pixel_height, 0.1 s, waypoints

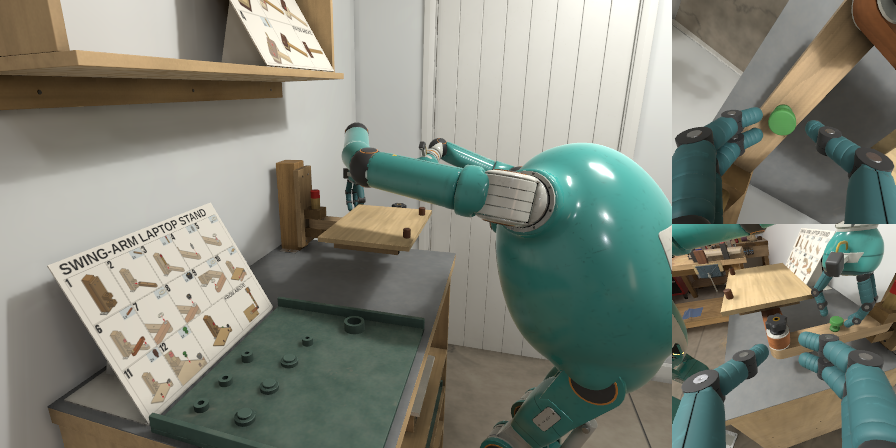R 243 286 1412, -53 35 -77, -82 1 57, 29, tips 0 -24 145, 12 22 147, -12 22 146. L 53 355 1347, -2 100 4, 26 4 -97, 42, tips 0 30 145, 12 -29 146, -12 -29 147. Base. Camera 510, -1 29 96, 100 3 0

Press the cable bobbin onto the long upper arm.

R411177234499500501516t500492500i500508500m500509500 L356192207500500499507t500504500i500496500m500496500 B500500500
